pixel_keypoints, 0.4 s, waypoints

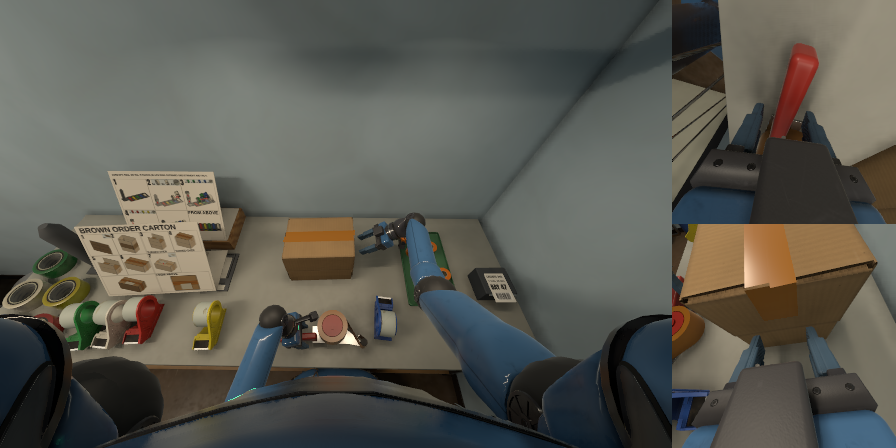R 108 83 916, -79 39 47, -2 -79 62, 60. L -114 399 794, 27 60 76, -12 -76 64, 55. Base. Head 0 52. Camera 904, 0 -61 -79

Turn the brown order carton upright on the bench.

R551512500 L449647459465641469464681459 B500500500
